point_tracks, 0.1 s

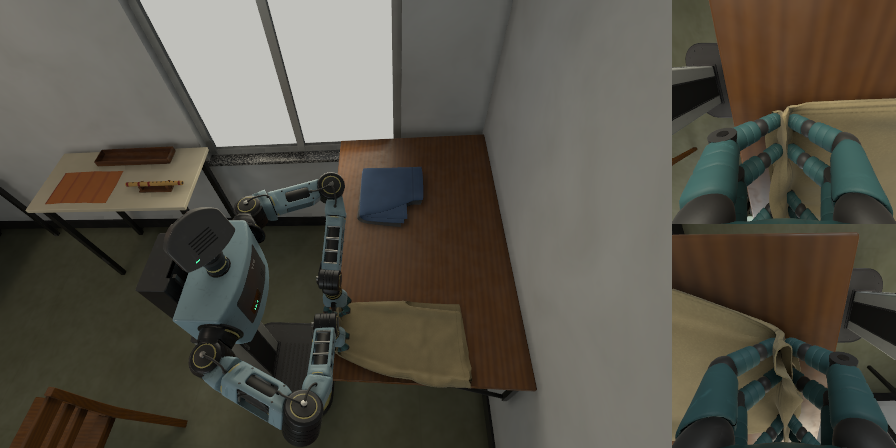R 2 418 1320, 14 53 83, -99 1 16, 1, tips 18 -11 128, 19 7 127, -19 8 127, -19 -8 128. L 9 315 1393, 13 61 78, 99 -1 -15, 4, tips 18 10 128, 19 -10 128, -19 -8 127, -19 9 128. Base. Camera 1326, -13 -57 -81
0: (330.4, 333.1, 1.220)
1: (338.5, 343.3, 1.319)
2: (332.4, 343.0, 1.322)
3: (0.018, -0.011, 0.128)
4: (0.019, 0.007, 0.127)
5: (-0.019, 0.008, 0.127)
6: (-0.019, -0.008, 0.128)
10: (333.2, 293.4, 1.299)
11: (340.7, 308.9, 1.391)
12: (334.3, 308.7, 1.395)
13: (0.018, 0.010, 0.128)
14: (0.019, -0.010, 0.128)
15: (-0.019, -0.008, 0.127)
16: (-0.019, 0.009, 0.128)
base: (0.000, 0.000, 0.000)

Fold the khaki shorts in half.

0: (330.4, 331.9, 1.210)
1: (338.3, 342.2, 1.309)
2: (332.6, 341.9, 1.312)
3: (0.018, 0.007, 0.119)
4: (0.019, -0.017, 0.112)
5: (-0.019, -0.017, 0.111)
6: (-0.019, 0.017, 0.112)
10: (333.2, 291.8, 1.291)
11: (340.1, 307.4, 1.383)
12: (334.7, 307.3, 1.386)
13: (0.018, -0.005, 0.120)
14: (0.019, 0.017, 0.112)
15: (-0.019, 0.017, 0.112)
16: (-0.019, -0.017, 0.112)
